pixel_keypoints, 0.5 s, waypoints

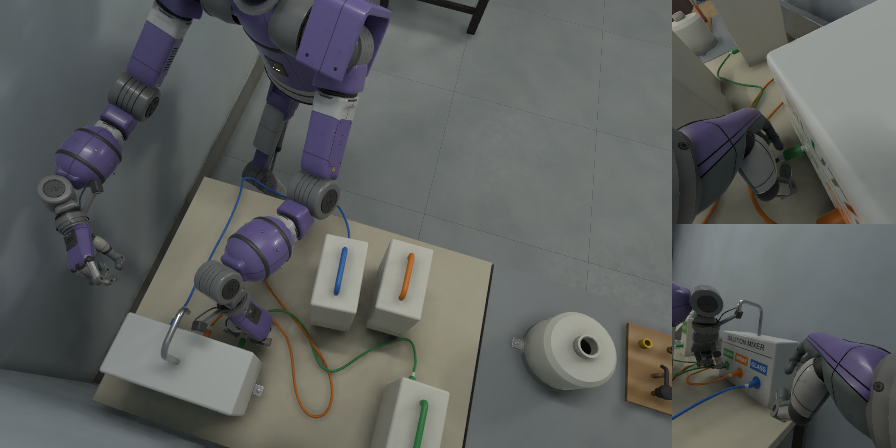R -473 114 952, 56 66 50, 10 54 -84, 12, tips 18 28 106, 18 66 107, 7 43 74, -10 40 66. L -209 258 990, -39 48 79, -89 -41 -19, 13, tips 17 -27 106, 17 -67 108, 7 -43 71, -10 -40 63. Base. Camera 1840, 5 -41 -91

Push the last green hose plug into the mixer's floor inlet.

R238523500287568503281585497t500500500i500499500m500500500r500500500 L422638504403662502413667501t500498500i500502500m500499503r500500502 B500500500
